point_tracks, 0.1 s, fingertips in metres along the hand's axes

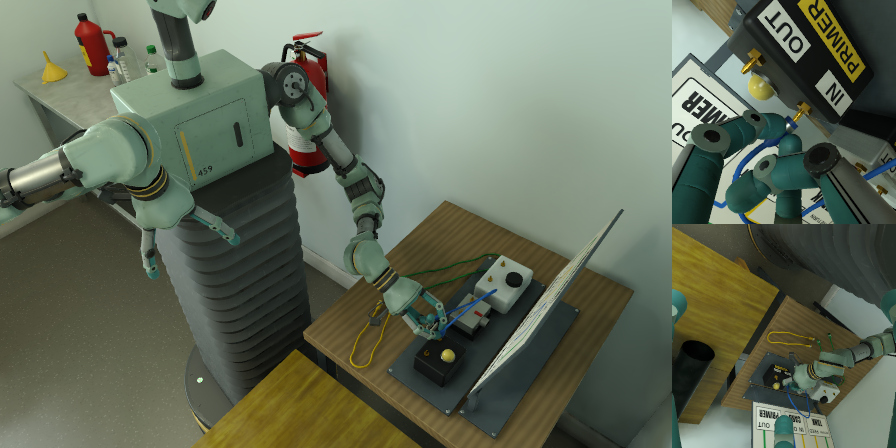R -253 21 885, 12 52 85, 60 -72 35, 142, tips 0 -82 147, 71 41 147, -71 41 147. L 232 244 1179, 71 70 -7, -21 30 93, 16, tips 0 -29 102, 8 -2 144, -11 0 144. Base. Camera 1890, -4 -72 -69
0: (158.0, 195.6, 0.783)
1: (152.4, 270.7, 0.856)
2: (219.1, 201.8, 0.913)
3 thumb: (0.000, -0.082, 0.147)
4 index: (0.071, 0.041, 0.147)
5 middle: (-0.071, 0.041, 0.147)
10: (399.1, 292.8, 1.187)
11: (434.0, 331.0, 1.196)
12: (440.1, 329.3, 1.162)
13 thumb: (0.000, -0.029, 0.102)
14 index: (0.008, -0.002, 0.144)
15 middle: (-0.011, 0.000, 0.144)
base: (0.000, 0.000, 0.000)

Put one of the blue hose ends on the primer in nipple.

0: (158.0, 195.5, 0.783)
1: (152.3, 270.6, 0.856)
2: (219.1, 201.8, 0.913)
10: (398.4, 294.5, 1.193)
11: (434.3, 332.2, 1.194)
12: (437.9, 331.3, 1.175)
14 index: (-0.005, 0.002, 0.137)
15 middle: (0.003, -0.002, 0.138)
